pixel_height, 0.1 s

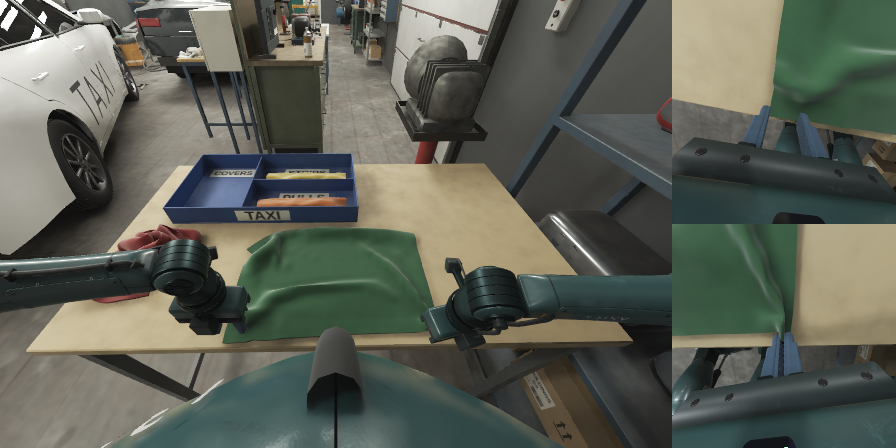R 210 504 192, 0 99 14, 98 -3 22, 4. L -212 487 197, -1 100 1, 100 1 1, 39. Base. Head 0 45. Camera 528, 0 71 71, 100 0 0

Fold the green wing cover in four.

R438332024500500500499 L232331029500500500500 B500500500
